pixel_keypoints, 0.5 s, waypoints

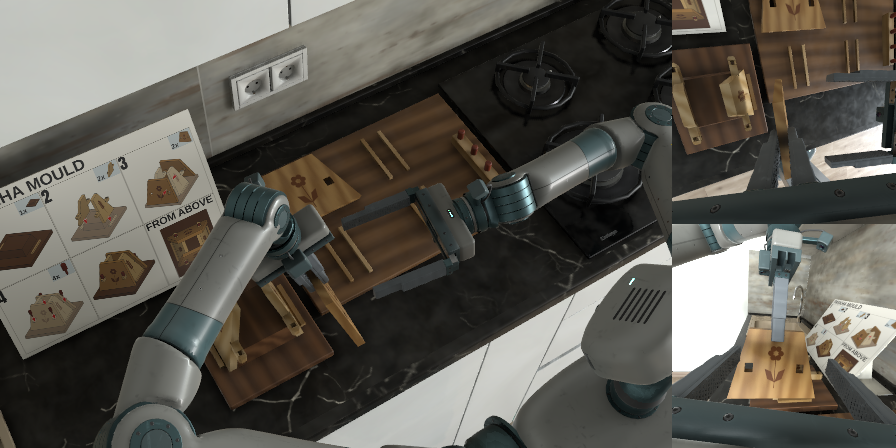R 46 51 1441, -93 36 -10, -35 -76 54, 128. L -34 86 1407, 27 39 88, 83 -56 -1, 13. Base. Camera 1430, 1 -54 -84

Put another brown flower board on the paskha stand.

R567438536501513570511429583 L399468491419498499413514495 B500500500
